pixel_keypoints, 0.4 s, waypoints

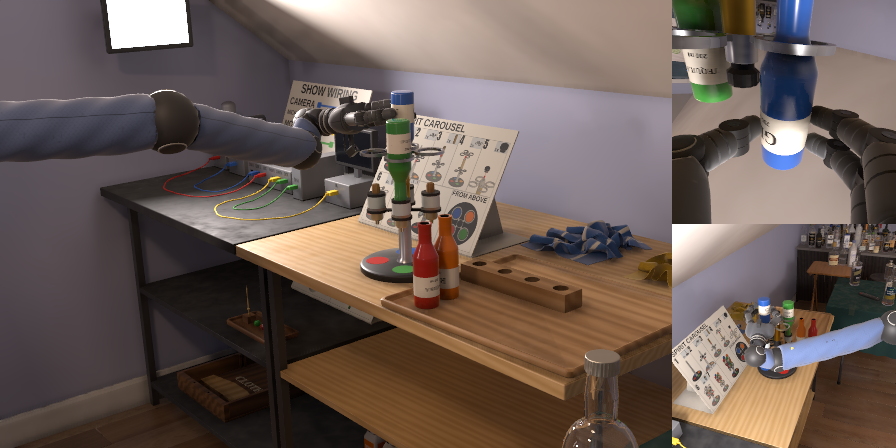R 132 -242 2026, 74 -3 -67, 65 -23 73, 43, tips 0 -33 176, 15 33 178, -15 32 178. Base. Camera 663, -6 -96 -27

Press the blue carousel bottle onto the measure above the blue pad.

R519356503554351506567346501t500513496i500488497m500490497 B499500500
